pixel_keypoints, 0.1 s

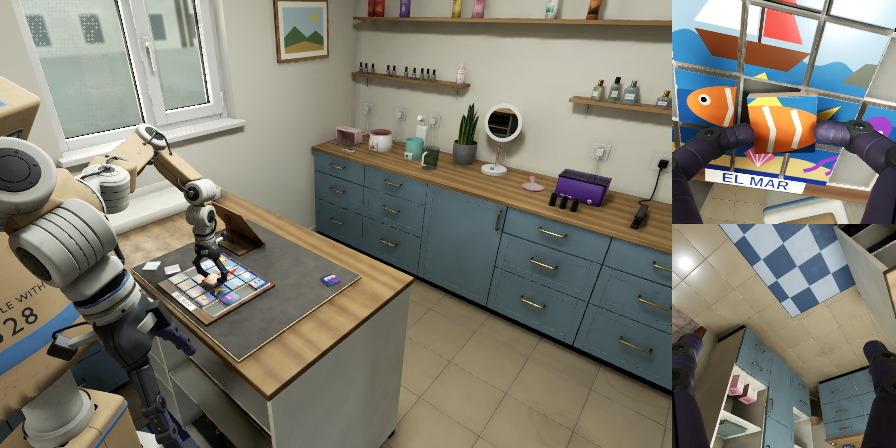R -196 210 512, 29 82 50, -20 -46 86, 126, tips 0 -74 146, 0 74 147. L -402 181 1316, 0 88 47, 88 22 -42, 42, tips 0 30 131, 0 -29 131. Base. Camera 1675, 0 -88 -47

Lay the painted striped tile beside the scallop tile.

R295647500i500500500 L368535507379586507370578508t500490495i500517493 B500500500
